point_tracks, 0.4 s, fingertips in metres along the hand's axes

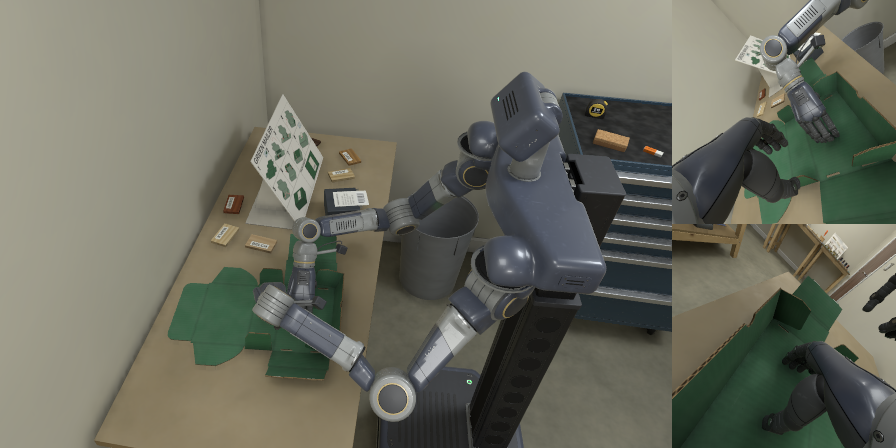R -81 246 1542, -3 74 67, -6 67 -74, 81, tips 15 -2 124, 21 94 126, 5 94 124, -13 96 122, -28 96 106. L -149 226 1352, -10 68 73, 12 73 -67, 51, tips 15 -16 124, 21 -80 126, 4 -82 125, -12 -83 122, -28 -77 109. Base. Camera 1241, 2 -74 -68
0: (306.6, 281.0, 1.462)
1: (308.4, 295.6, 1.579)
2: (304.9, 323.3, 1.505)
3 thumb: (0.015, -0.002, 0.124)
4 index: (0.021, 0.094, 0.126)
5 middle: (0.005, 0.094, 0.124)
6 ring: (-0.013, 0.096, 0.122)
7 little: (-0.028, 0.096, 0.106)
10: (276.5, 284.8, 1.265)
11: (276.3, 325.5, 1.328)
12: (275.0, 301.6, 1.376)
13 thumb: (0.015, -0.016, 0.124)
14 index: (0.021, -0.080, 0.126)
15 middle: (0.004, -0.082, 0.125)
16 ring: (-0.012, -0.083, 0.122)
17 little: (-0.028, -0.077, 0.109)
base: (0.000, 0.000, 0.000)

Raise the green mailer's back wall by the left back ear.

0: (306.7, 283.8, 1.470)
1: (308.9, 297.8, 1.587)
2: (305.3, 325.3, 1.515)
3 thumb: (0.015, 0.000, 0.124)
4 index: (0.021, 0.095, 0.126)
5 middle: (0.004, 0.095, 0.125)
10: (265.8, 287.8, 1.290)
11: (262.6, 325.5, 1.354)
12: (265.3, 311.1, 1.388)
13 thumb: (0.016, -0.029, 0.123)
14 index: (0.021, -0.068, 0.125)
15 middle: (0.004, -0.072, 0.125)
16 ring: (-0.012, -0.071, 0.122)
17 little: (-0.027, -0.073, 0.109)
